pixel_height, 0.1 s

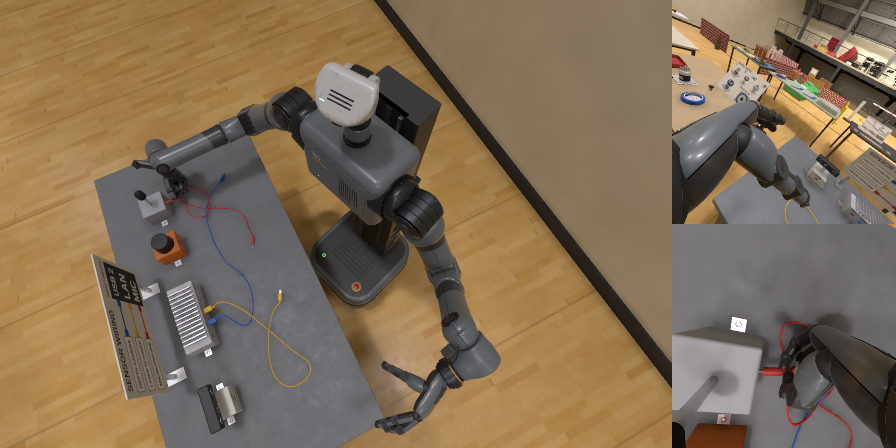R -667 1249 590, 2 62 -79, 3 79 62, 0, tips 14 40 105, 25 54 110, 6 45 64, -13 42 57. L 76 885 -67, -89 44 11, 13 2 99, 96, tips 17 13 122, 29 -106 123, 6 -107 125, -18 -107 121. Base. Camera 1287, -3 93 36, 100 4 0

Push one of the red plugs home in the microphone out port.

R172200042499499502500t506513493i499483488m500500500r500500500 L383395401500500500500 B500500500
